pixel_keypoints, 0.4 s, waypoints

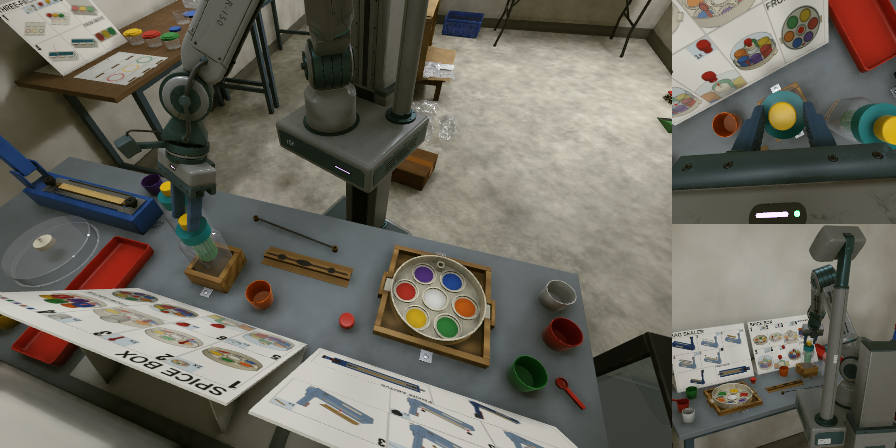R -285 -12 577, -25 84 48, -75 -49 45, 42. Base. Camera 626, -4 -63 -77

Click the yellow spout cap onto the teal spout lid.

R351396495360499493341474498 B500500500
